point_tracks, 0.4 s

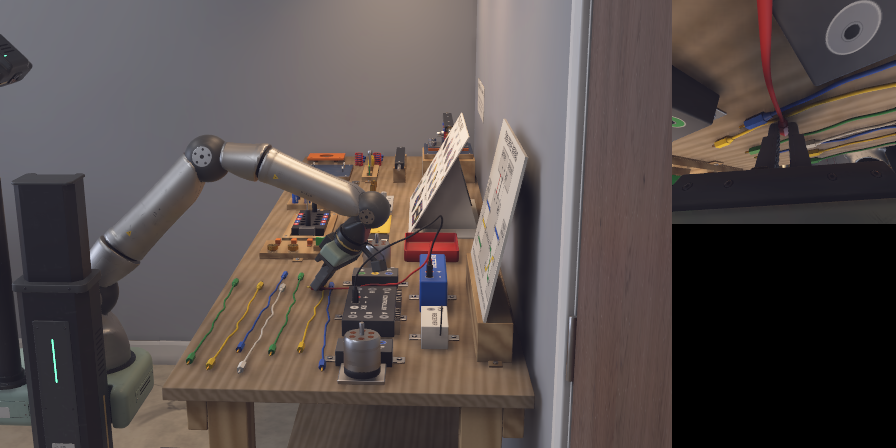R -37 128 2033, -49 70 51, -52 23 -82, 10. Base. Camera 670, -2 -97 -26
0: (345.6, 243.8, 1.971)
1: (321.7, 280.2, 2.045)
2: (314.3, 284.1, 2.020)
base: (0.000, 0.000, 0.000)

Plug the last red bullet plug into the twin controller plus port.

0: (335.0, 215.2, 1.962)
1: (317.9, 259.5, 2.026)
2: (313.4, 262.4, 2.009)
